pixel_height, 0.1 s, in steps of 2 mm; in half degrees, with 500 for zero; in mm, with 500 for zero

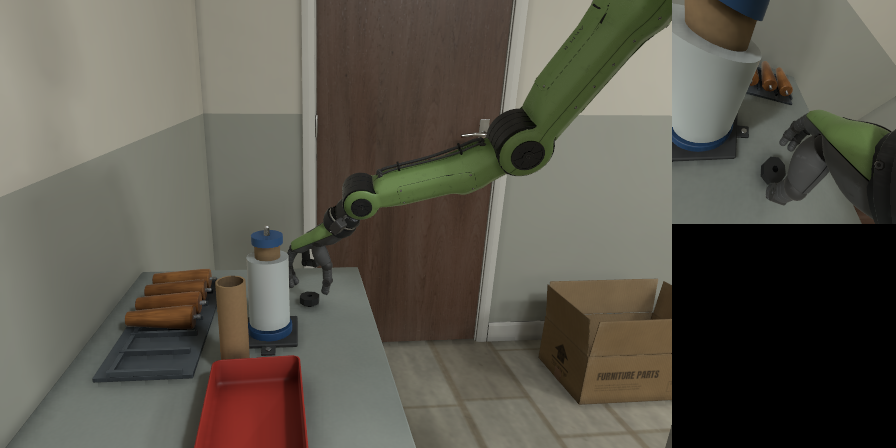R -51 404 860, 0 100 0, -88 0 48, 61, tips 15 9 124, 24 85 126, 6 85 125, -10 40 66. Camera 1251, 0 30 95, 100 -1 0

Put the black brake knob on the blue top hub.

R308285421500499500501t500501500i500500500m500500500r500500500
